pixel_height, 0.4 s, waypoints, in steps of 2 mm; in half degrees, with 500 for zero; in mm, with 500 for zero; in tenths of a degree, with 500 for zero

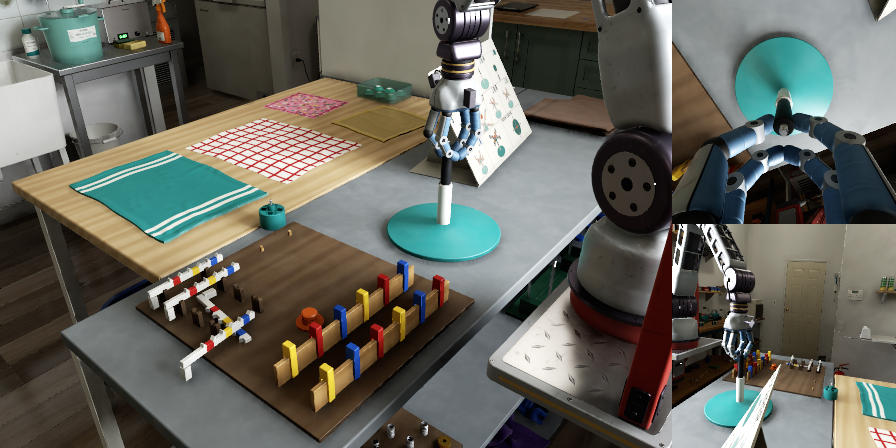R 211 446 1066, 0 100 -1, 92 0 40, 13, tips 18 -15 146, 18 15 146, -18 4 142, -18 -5 143. Base. Camera 1499, -2 49 87, 100 4 0

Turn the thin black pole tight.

R443151526499608499487t500532481i500455469m500466475r500533476 B500500500
